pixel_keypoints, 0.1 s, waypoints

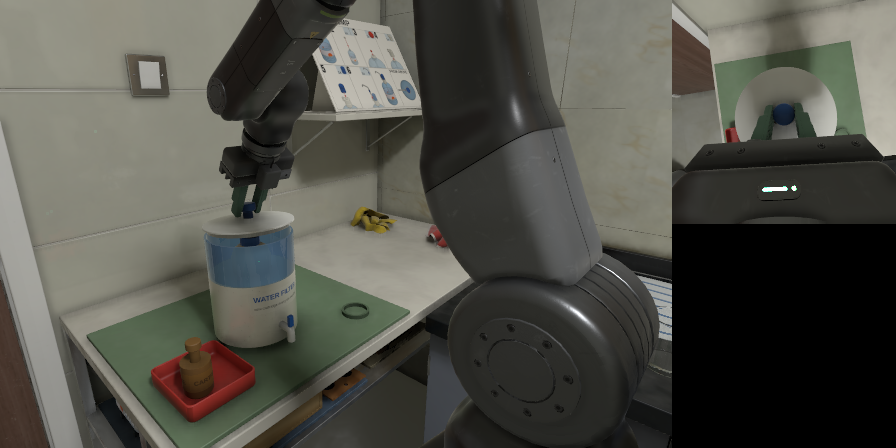R -160 -31 724, -33 71 62, 74 -21 64, 29. Camera 439, -1 -95 -30

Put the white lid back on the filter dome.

R425400510405482522415480496
